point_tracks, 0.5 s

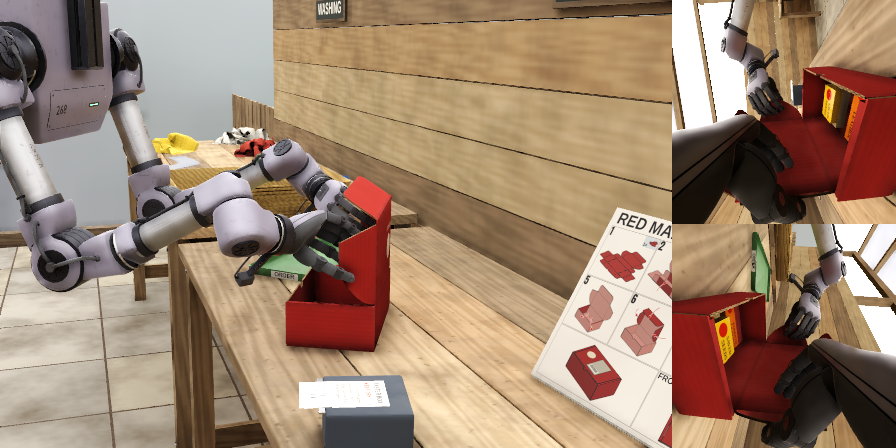R 20 69 1336, 86 48 18, 6 -44 90, 36, tips 15 7 124, 21 56 125, 5 60 125, -12 60 122, -33 70 110. L 55 20 1545, 80 57 -20, 24 0 97, 38, tips 15 -8 124, 22 -60 126, 5 -63 125, -12 -60 122, -31 -63 110. Base. Camera 523, 1 -97 -23
0: (285.5, 229.2, 1.314)
1: (346.0, 271.5, 1.311)
2: (347.7, 255.5, 1.361)
3: (0.015, 0.007, 0.124)
4: (0.021, 0.056, 0.125)
5: (0.005, 0.060, 0.125)
6: (-0.012, 0.060, 0.122)
7: (-0.033, 0.070, 0.110)
10: (314.9, 198.6, 1.569)
11: (366.2, 233.1, 1.573)
12: (360.0, 233.4, 1.517)
13: (0.015, -0.008, 0.124)
14: (0.022, -0.060, 0.126)
15: (0.005, -0.063, 0.125)
16: (-0.012, -0.060, 0.122)
17: (-0.031, -0.063, 0.110)
base: (0.000, 0.000, 0.000)

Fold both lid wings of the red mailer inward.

0: (285.6, 227.3, 1.319)
1: (345.1, 269.2, 1.319)
2: (346.7, 256.8, 1.360)
3: (0.015, 0.014, 0.124)
4: (0.021, 0.050, 0.125)
5: (0.005, 0.055, 0.124)
6: (-0.010, 0.049, 0.122)
7: (-0.031, 0.060, 0.109)
10: (314.1, 198.1, 1.566)
11: (364.6, 233.3, 1.566)
12: (359.6, 233.8, 1.520)
13: (0.015, -0.010, 0.124)
14: (0.020, -0.050, 0.125)
15: (0.005, -0.053, 0.125)
16: (-0.011, -0.052, 0.122)
17: (-0.029, -0.052, 0.110)
